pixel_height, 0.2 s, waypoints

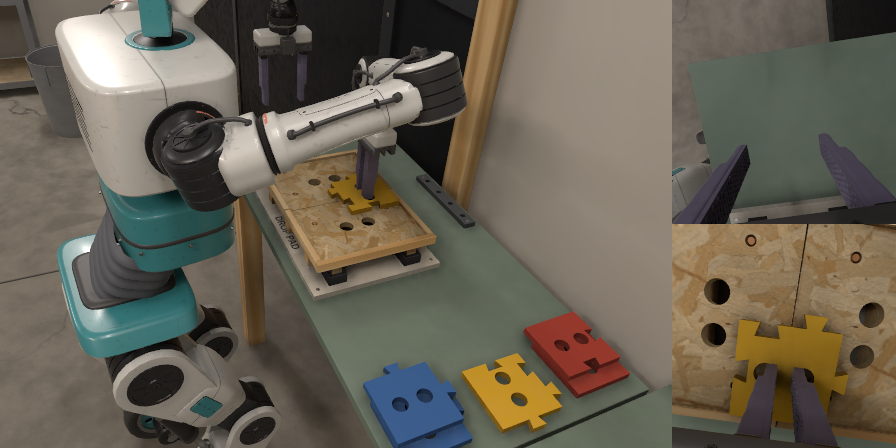R 94 640 970, 0 100 0, -40 0 92, 17. L -101 576 1276, 0 100 0, 91 0 40, 80. Base. Camera 707, 3 60 80, 100 -5 0

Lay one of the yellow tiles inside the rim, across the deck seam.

R363189067500500500516 L282096131500500500500 B500500500
